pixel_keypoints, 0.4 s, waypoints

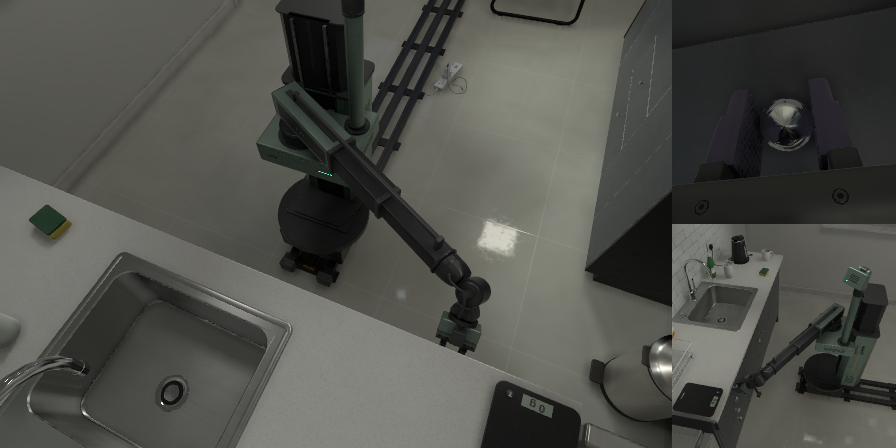R 281 333 1026, -25 94 25, 91 32 -26, 34. Camera 1872, -7 -51 -86

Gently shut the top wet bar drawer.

R625644492605705488613710497
